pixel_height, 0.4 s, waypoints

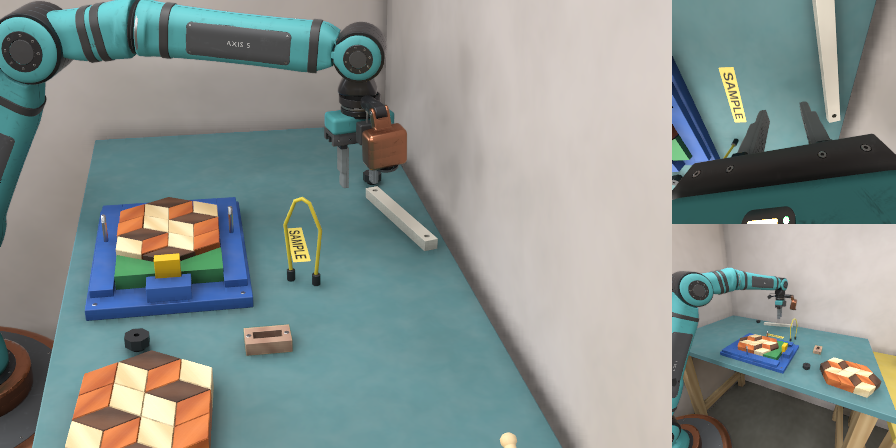R 39 644 1489, 0 100 -1, 94 0 34, 44. Base. Camera 757, 0 44 90, 100 0 0

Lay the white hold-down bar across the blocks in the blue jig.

R399193055500494500500 B500500500
